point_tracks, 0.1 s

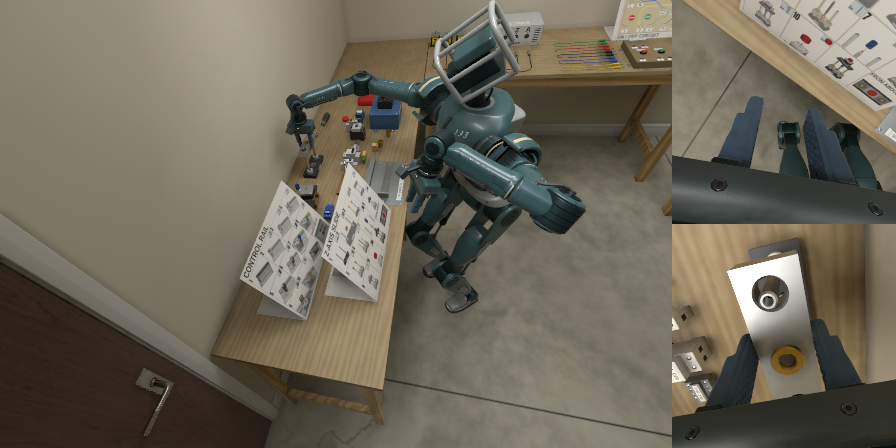R -138 -368 1553, 16 62 77, -96 -7 26, 44. L 224 -60 986, -15 66 73, -17 -75 64, 35. Base. Camera 1912, -16 -63 -76
0: (298.9, 121.1, 1.461)
1: (311.7, 143.4, 1.545)
2: (298.8, 143.3, 1.561)
10: (425.7, 170.8, 0.898)
11: (408.6, 196.1, 1.004)
12: (414.5, 209.4, 0.968)
base: (0.000, 0.000, 0.000)

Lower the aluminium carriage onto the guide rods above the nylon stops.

0: (301.0, 128.1, 1.489)
1: (312.5, 149.6, 1.574)
2: (301.7, 149.4, 1.588)
10: (425.8, 170.8, 0.898)
11: (408.6, 196.1, 1.004)
12: (414.5, 209.4, 0.968)
